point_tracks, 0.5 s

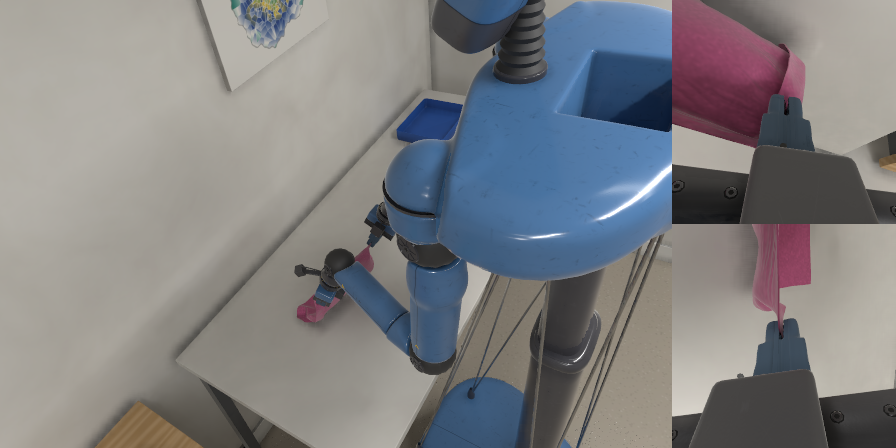R 111 51 1538, -27 58 77, -81 -57 15, 2. L -39 215 1444, -21 53 82, -37 73 -57, 2. Base. Camera 2086, -16 -72 -68
0: (385.5, 216.4, 1.446)
1: (374.8, 242.0, 1.537)
2: (368.9, 237.8, 1.540)
10: (330.0, 280.6, 1.345)
11: (319.8, 302.1, 1.438)
12: (322.9, 295.7, 1.450)
base: (0.000, 0.000, 0.000)

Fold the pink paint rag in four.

0: (402.3, 234.7, 1.457)
1: (391.7, 259.7, 1.547)
2: (386.2, 256.0, 1.551)
10: (346.2, 297.1, 1.353)
11: (336.7, 318.0, 1.446)
12: (339.3, 312.1, 1.457)
